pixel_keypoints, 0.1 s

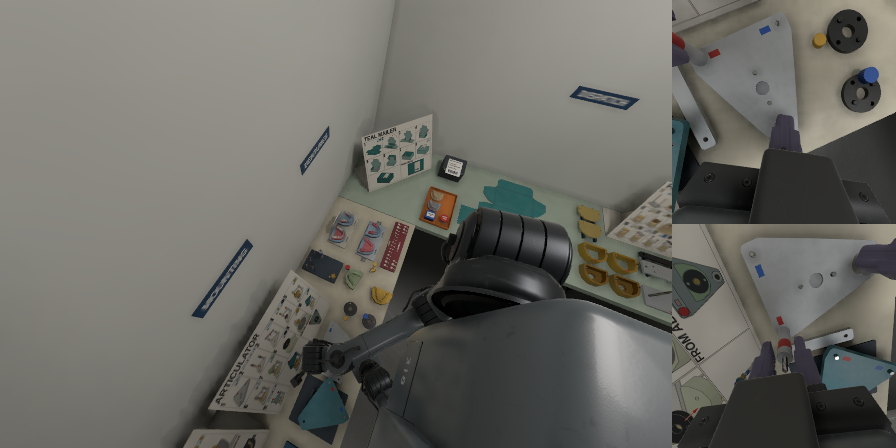R -59 475 814, 1 47 88, 84 47 -26, 27. L 78 488 846, -21 13 97, 86 -45 25, 0. Base. Camera 1019, 0 -48 -88

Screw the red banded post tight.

R480694501477691495489694506 L531714503523687505516694501 B500500500
